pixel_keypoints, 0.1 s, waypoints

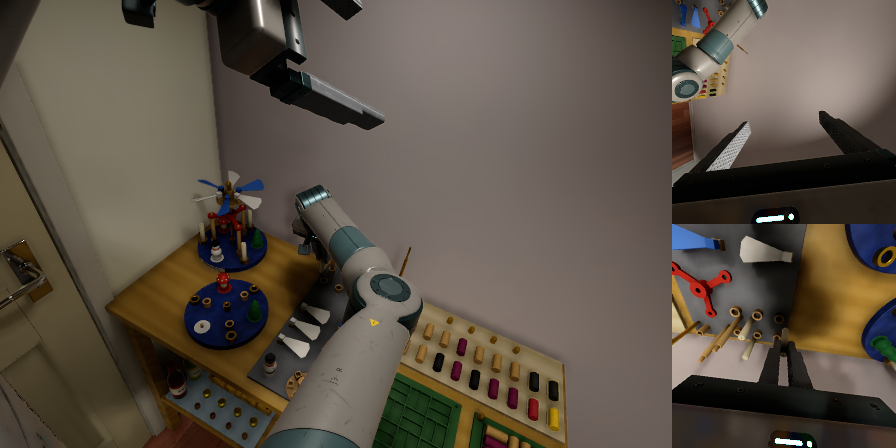R -36 92 1006, 5 53 85, -89 -36 27, 13. L 24 -179 392, 63 4 78, -16 -97 18, 128. Base. Camera 1610, 12 -77 -63

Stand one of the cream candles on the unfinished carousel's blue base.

R463515464470550469464546465 L439172499 B500499500
